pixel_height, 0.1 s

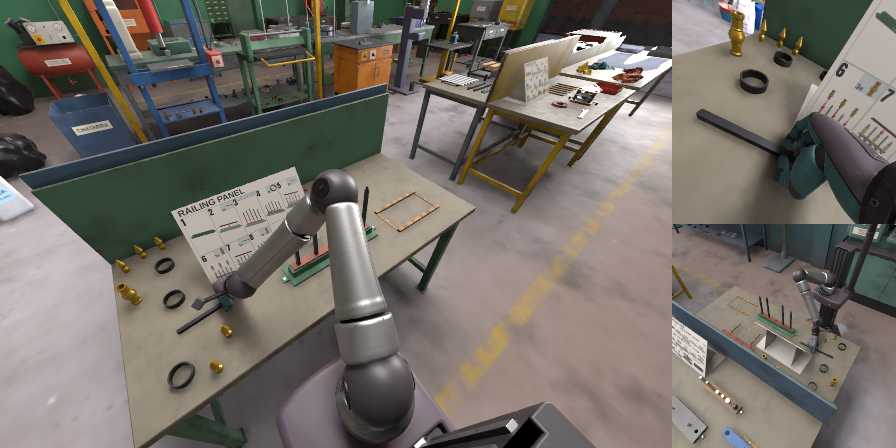R -369 756 380, -19 97 -17, -66 0 75, 1, tips 17 34 106, 18 57 109, 7 43 66, -10 40 59, -21 40 53. Base. Head -31 45. Camera 753, 0 71 71, 100 0 0

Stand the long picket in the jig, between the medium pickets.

R223303000500500500499t504522486i505478484m500500497r500501499l500501498 B500500500 E500500
